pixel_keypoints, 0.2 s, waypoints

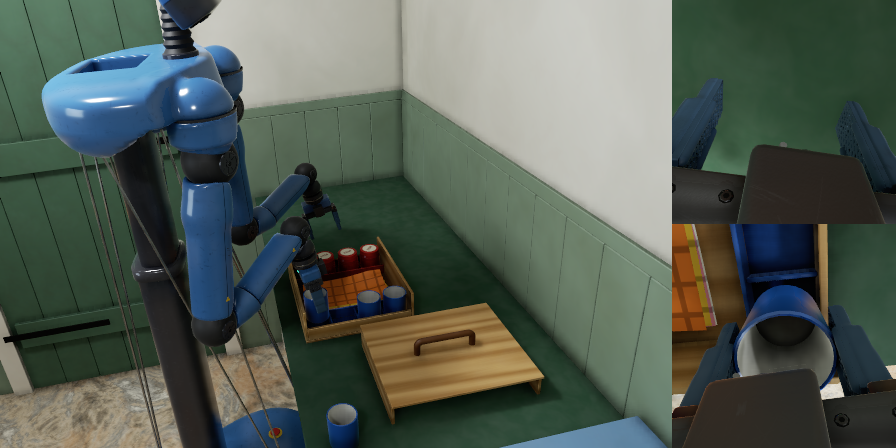R -50 207 1532, 24 85 47, 28 40 -87, 66. L -38 22 1978, 28 84 46, -94 34 -6, 90. Base. Camera 955, -8 -90 -44

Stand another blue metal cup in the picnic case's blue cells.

R468560500477603498484626503 B500500500
